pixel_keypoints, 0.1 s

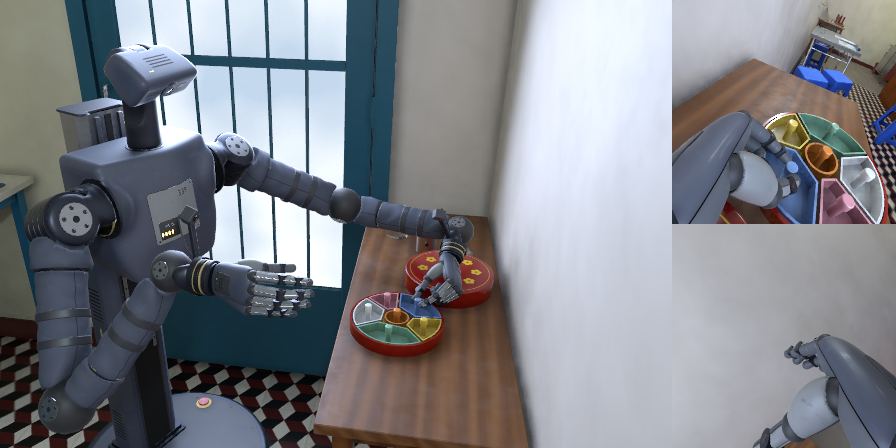R -64 87 949, 96 1 29, 28 17 -94, 96, tips 15 -12 123, 21 106 124, 4 106 125, -13 107 122, -28 104 102. L 198 178 1352, -75 66 -5, -41 -40 82, 6, tips 15 -31 125, 16 -60 126, 6 -45 63, -10 -44 56, -21 -40 52. Camera 786, 1 -90 -43

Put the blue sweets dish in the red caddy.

R387579500 L622553501581600503588610498t501504500i501496500m500500500r500500500l501500500
